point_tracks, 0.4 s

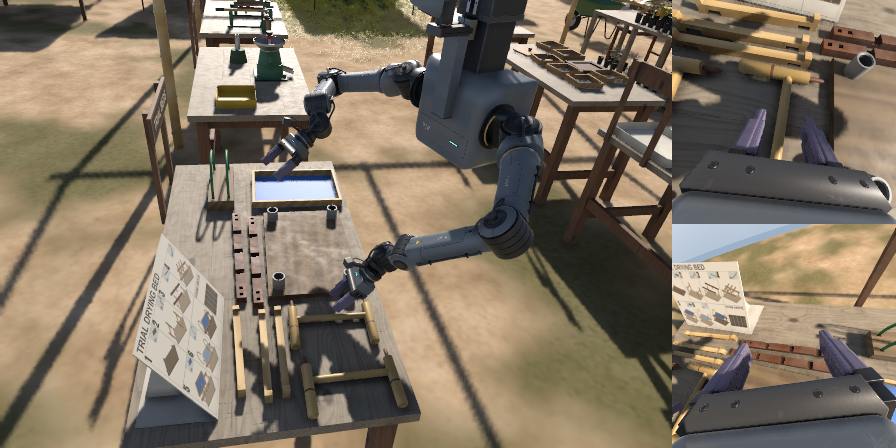R -208 -183 1548, -75 66 -2, -48 -53 70, 94. L 1 224 1404, -70 64 33, -14 -58 80, 50. Base. Camera 1079, 6 -81 -58
0: (298.9, 142.5, 1.551)
1: (278.1, 174.7, 1.509)
2: (264.4, 159.0, 1.588)
10: (364.6, 274.6, 1.364)
11: (333.7, 290.8, 1.432)
12: (337.1, 307.7, 1.375)
base: (0.000, 0.000, 0.000)

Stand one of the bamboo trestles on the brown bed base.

0: (298.9, 142.8, 1.552)
1: (278.1, 175.1, 1.510)
2: (264.4, 159.3, 1.589)
10: (362.9, 277.3, 1.370)
11: (332.3, 293.3, 1.438)
12: (335.6, 310.1, 1.382)
